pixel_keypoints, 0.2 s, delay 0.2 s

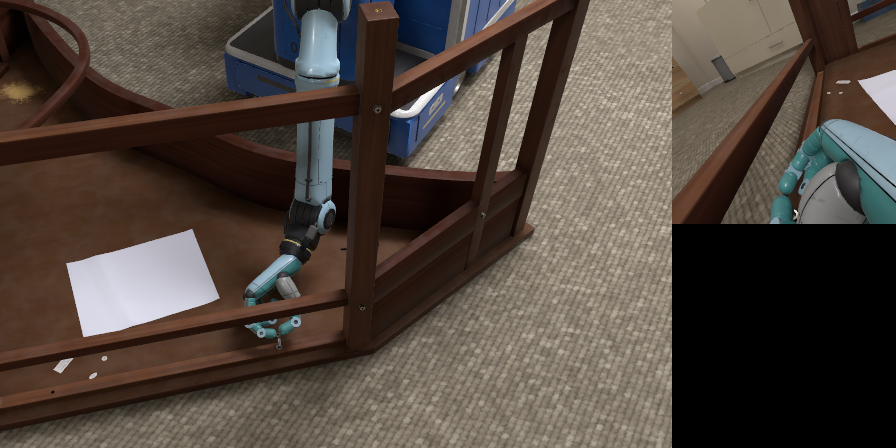R -113 219 1467, 22 96 -18, -97 20 -15, 0, tips 21 42 128, 22 65 130, 8 52 85, -12 48 76, -25 47 69. Camera 1287, 2 -69 -72

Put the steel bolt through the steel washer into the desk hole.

R427579499t500502499i500499499m500500500r500500500l500500500
